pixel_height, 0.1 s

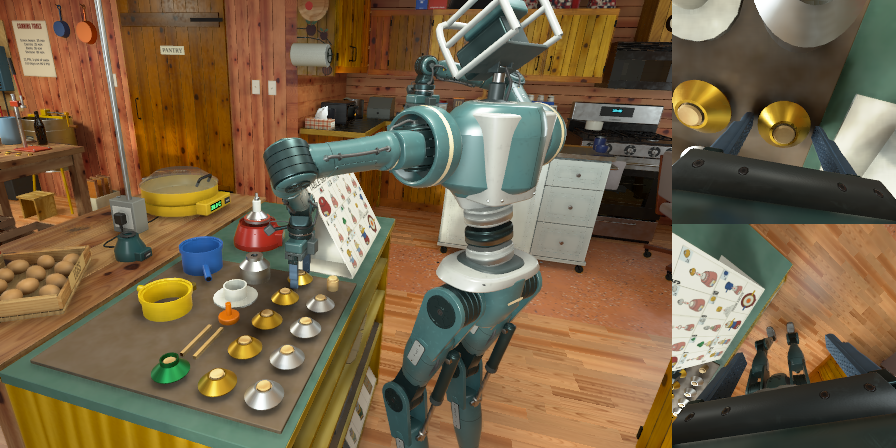R 289 191 1390, 0 100 0, 83 0 56, 110. L -81 536 988, 0 100 0, 28 0 96, 81. Base. Camera 566, 1 36 93, 100 -3 0

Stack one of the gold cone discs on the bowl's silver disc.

L299275031500501500500 B500500500
